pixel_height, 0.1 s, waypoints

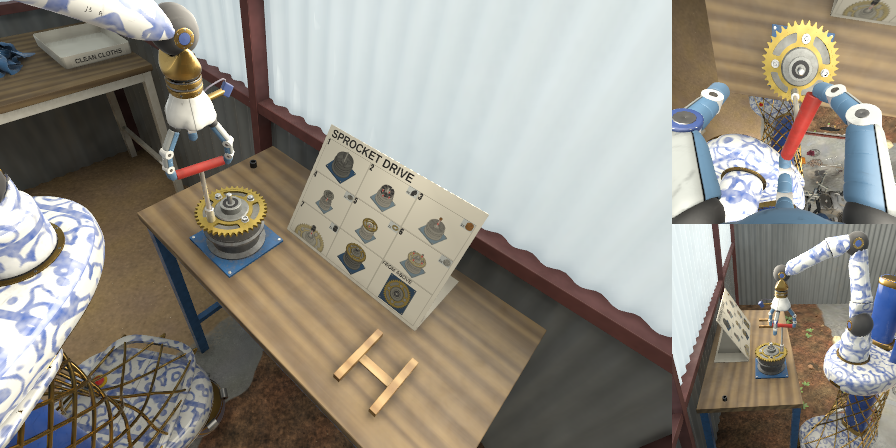R -245 482 638, -4 100 6, 41 7 -91, 113, tips 0 -74 147, 50 15 149, -58 35 147. Base. Camera 756, 5 72 69, 100 -7 0

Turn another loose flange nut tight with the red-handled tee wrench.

R199155275500501499485t500500500i477505499m530485500 B499500500
